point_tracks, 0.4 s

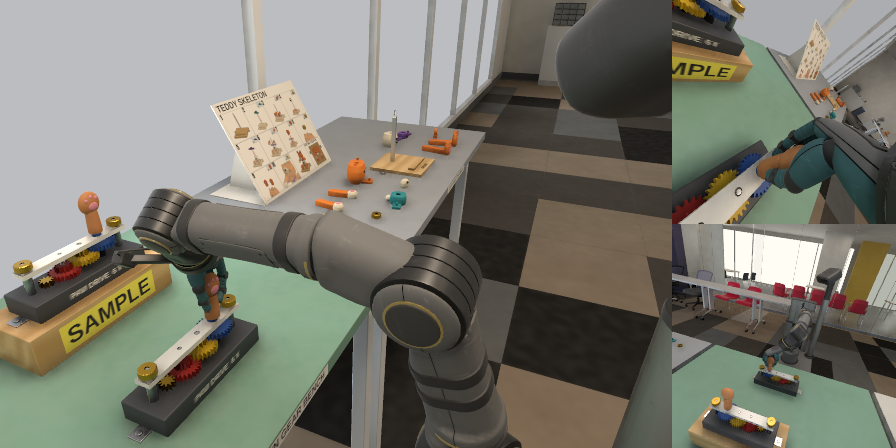R -194 116 749, 0 89 45, 14 -45 88, 13, tips 13 23 104, 19 49 106, 3 49 106. Base. Camera 548, 0 -90 -44
0: (199.8, 229.3, 0.695)
1: (205.9, 304.2, 0.734)
2: (213.9, 291.6, 0.764)
3: (0.013, 0.023, 0.104)
4: (0.019, 0.049, 0.106)
5: (0.003, 0.049, 0.106)
base: (0.000, 0.000, 0.000)

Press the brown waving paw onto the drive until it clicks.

0: (199.5, 224.9, 0.692)
1: (207.8, 297.8, 0.738)
2: (212.2, 290.3, 0.755)
3: (0.015, 0.044, 0.097)
4: (0.018, 0.038, 0.102)
5: (0.004, 0.037, 0.100)
